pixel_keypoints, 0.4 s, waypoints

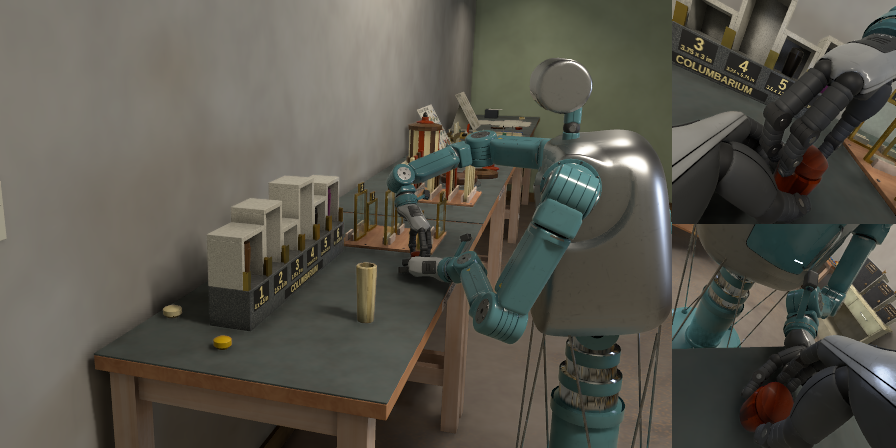R 229 84 1967, -1 97 24, 32 23 -92, 52, tips 15 13 125, 21 80 126, 4 80 125. L 227 120 1972, -3 13 99, 100 2 3, 37, tips 15 -19 125, 21 -73 125, 4 -71 125. Base. Camera 612, 1 -97 -25

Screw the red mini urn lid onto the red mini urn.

R583481500575539498586549502t500503500i500498500m501498500 L587558500587563500573562500t500488498i499508498m500503499 B500500500
